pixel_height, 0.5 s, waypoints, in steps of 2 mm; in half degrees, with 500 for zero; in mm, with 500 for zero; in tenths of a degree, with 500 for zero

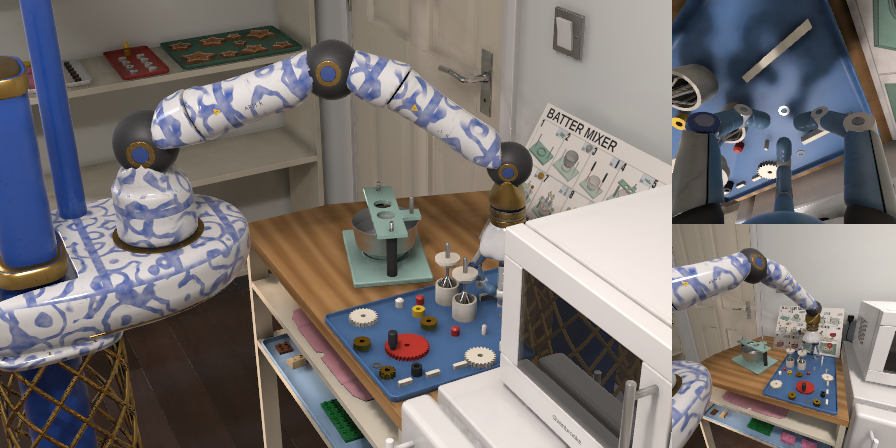R 254 912 1484, 0 100 -2, 74 -1 -67, 28, tips 0 -25 133, 18 10 133, -18 10 133. Base. Camera 1753, -2 45 89, 100 4 0

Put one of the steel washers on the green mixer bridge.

R503304414500500499495t500505499i499500500m501499500 B500500500
